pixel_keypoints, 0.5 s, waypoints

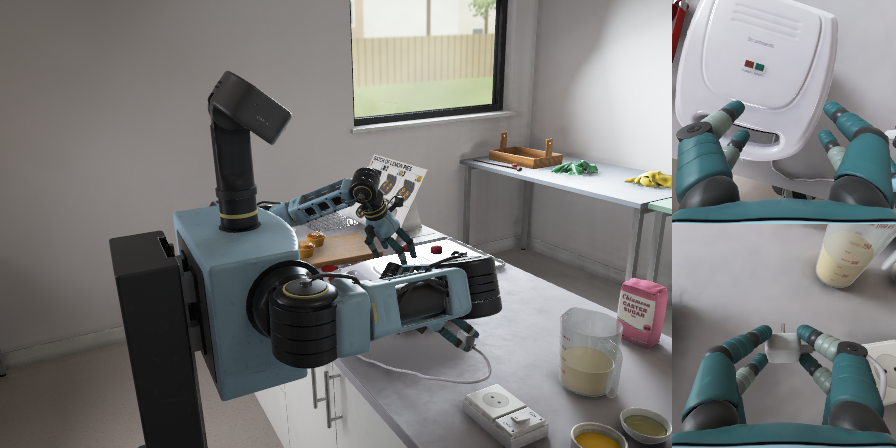R 286 249 1197, 74 57 36, 28 22 -93, 25, tips 19 -20 131, 19 21 131, -19 26 132, -19 -27 132. L 150 77 1382, 37 76 53, 65 20 -73, 82, tips 19 49 131, 19 -49 131, -19 -49 131, -19 49 131. Base. Camera 700, -5 -95 -30

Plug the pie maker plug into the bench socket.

R609599498636660478641672469t500498501i500500500m500491499r500514497 L541490500572551498542535502t500500500i500500500m500500500r500500500 B500500500
